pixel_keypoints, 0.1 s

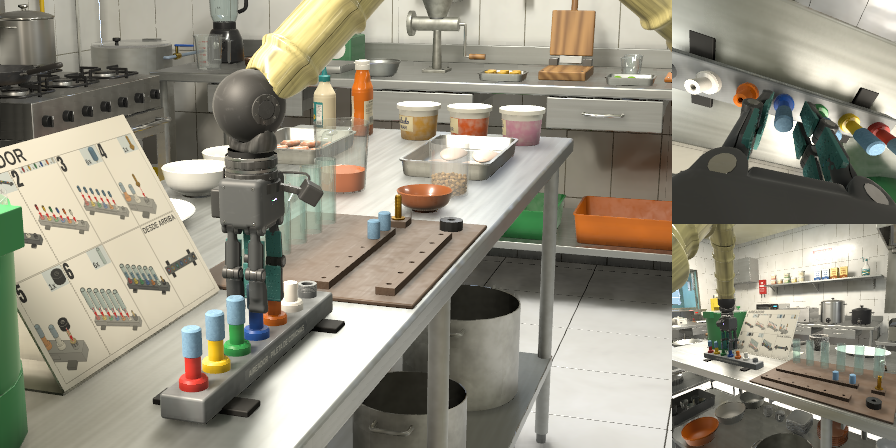R -100 83 1388, 1 97 24, -33 23 -91, 38. Base. Camera 1388, -1 -97 -24

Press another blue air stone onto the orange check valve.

R416455500428585500410606500 B500500500
